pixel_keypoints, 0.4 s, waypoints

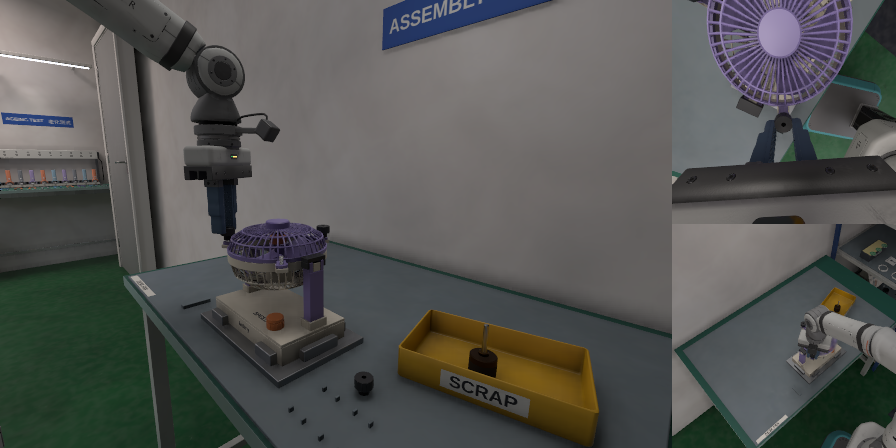R -180 1 532, -1 98 19, -26 18 -95, 19. Base. Camera 275, 1 -98 -19

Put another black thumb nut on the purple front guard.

R386385505407497492372500518 B500500500
